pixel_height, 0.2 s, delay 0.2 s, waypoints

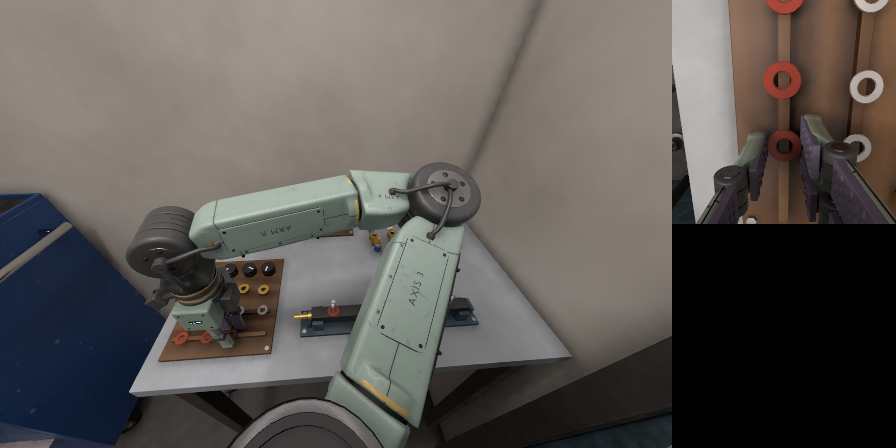R -210 443 202, 0 100 0, -7 0 100, 23. Base. Camera 468, 0 64 77, 100 0 0

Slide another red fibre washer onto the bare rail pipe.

R225326045500499499498 B499500500
